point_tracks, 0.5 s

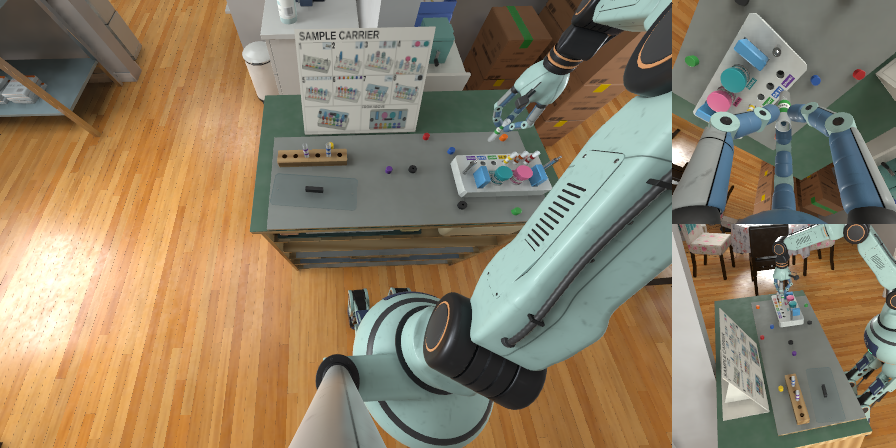R 453 -270 597, 0 37 93, -23 -91 36, 11, tips 0 -14 146, 12 6 146, -12 6 147. Base. Camera 1493, 0 -36 -93
0: (543.9, 78.3, 0.486)
1: (507.9, 126.2, 0.592)
2: (502.1, 117.6, 0.603)
3: (0.000, -0.014, 0.146)
4: (0.012, 0.006, 0.146)
5: (-0.012, 0.006, 0.147)
base: (0.000, 0.000, 0.000)

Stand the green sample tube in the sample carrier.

0: (548.8, 107.5, 0.552)
1: (514.8, 144.5, 0.660)
2: (511.3, 139.2, 0.667)
3: (0.000, -0.007, 0.143)
4: (0.004, 0.002, 0.142)
5: (-0.003, 0.000, 0.142)
